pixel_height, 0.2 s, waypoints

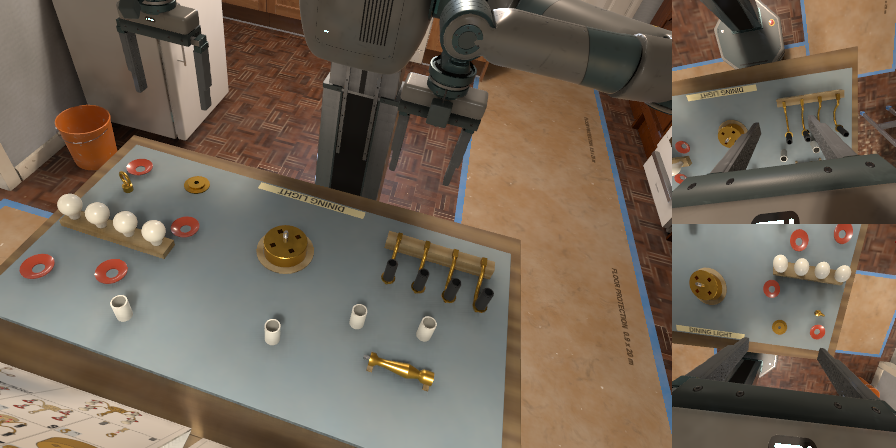R -266 504 781, 0 100 0, -95 0 30, 128. L 207 517 627, 0 100 0, 95 0 -30, 88. Base. Camera 757, 8 73 68, 99 -10 0

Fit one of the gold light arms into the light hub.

R172092253 L415186195500500499460 B500500500
